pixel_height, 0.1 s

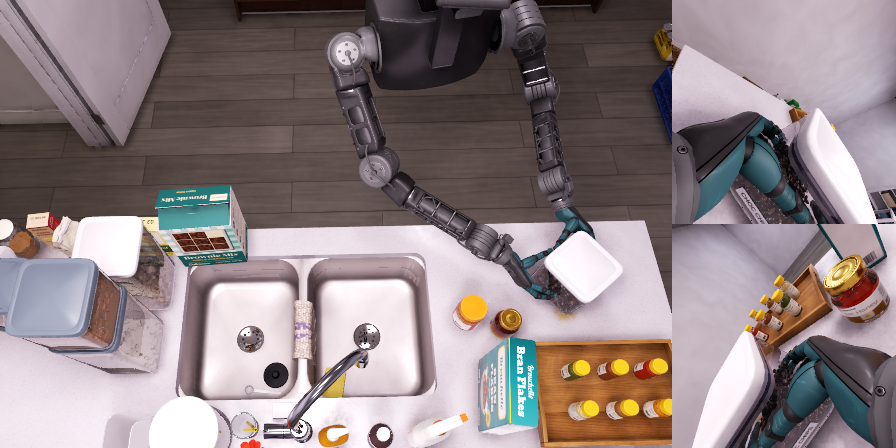R 593 1426 507, 98 16 13, 6 37 -93, 96, tips 15 -12 123, 22 111 122, 6 114 123, -12 111 120. L 669 1424 562, -30 17 -94, -93 -29 25, 96, tips 15 12 123, 22 -114 121, 5 -115 122, -12 -112 120. Base. Camera 1515, -1 91 42, 100 1 0

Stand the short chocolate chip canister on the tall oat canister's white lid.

R553266090502496499499i498491503m497488503r499494502 L569255091499504502500t502495501i499512504m499514504r499508503 B500500500
